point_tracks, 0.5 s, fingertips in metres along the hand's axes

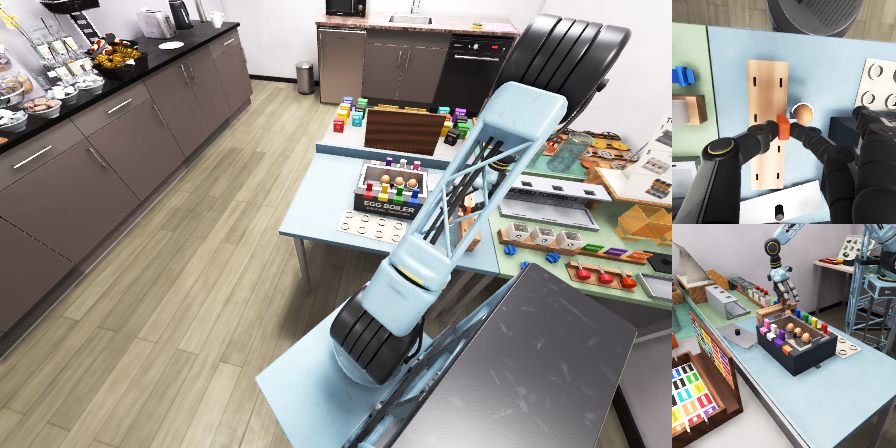R 506 -62 935, -13 71 69, -97 -25 7, 10, tips 0 -18 176, 30 98 175, 0 15 178, -30 99 174. Camera 1583, 0 -64 -77
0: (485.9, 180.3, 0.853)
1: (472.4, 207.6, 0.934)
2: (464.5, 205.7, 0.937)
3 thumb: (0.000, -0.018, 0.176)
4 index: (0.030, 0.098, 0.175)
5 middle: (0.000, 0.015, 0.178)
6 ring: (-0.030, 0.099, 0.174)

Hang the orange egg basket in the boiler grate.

0: (490.0, 173.7, 0.831)
1: (474.4, 201.9, 0.913)
2: (468.9, 200.6, 0.914)
3 thumb: (0.000, -0.004, 0.170)
4 index: (0.030, 0.095, 0.177)
5 middle: (0.000, -0.007, 0.168)
6 ring: (-0.030, 0.095, 0.176)
